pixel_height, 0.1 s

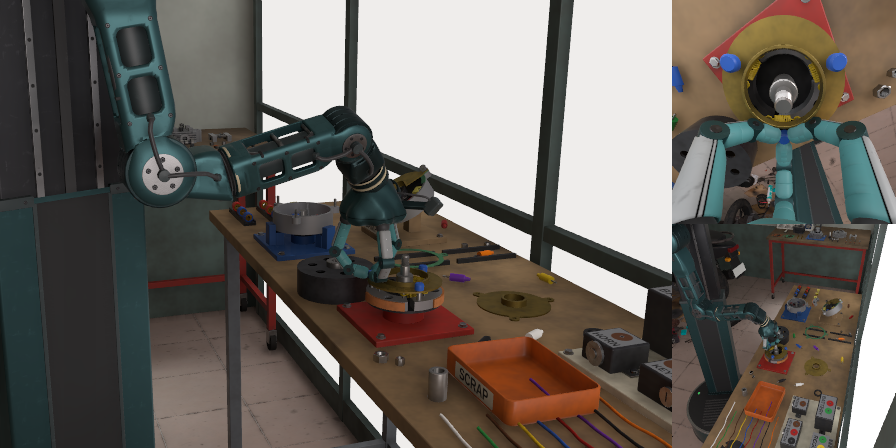R 60 413 1222, 0 100 0, -64 0 -77, 9, tips 0 -13 135, 12 7 136, -10 6 136. Base. Camera 480, 0 26 97, 100 -2 0

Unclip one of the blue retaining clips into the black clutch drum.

R371276071500500500504t500520483i473484470m526485470 B500500500
